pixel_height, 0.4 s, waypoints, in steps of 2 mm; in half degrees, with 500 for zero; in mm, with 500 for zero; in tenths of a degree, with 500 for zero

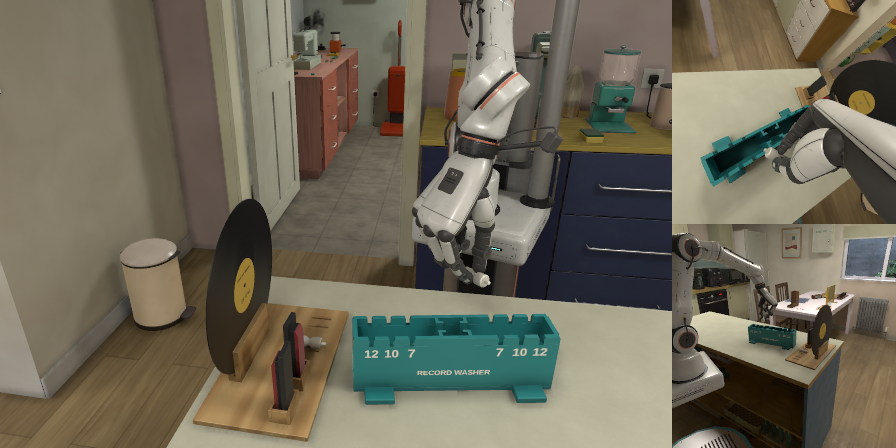R 220 452 774, 31 94 14, -81 34 -48, 0, tips 21 52 177, 23 80 179, 9 62 94, -14 59 84, -31 58 76. Base. Camera 1491, -1 43 90, 100 2 0

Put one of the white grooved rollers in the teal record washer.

R523297501516544481500t501506498i501494499m500500499r500500500l501500500 B500501500
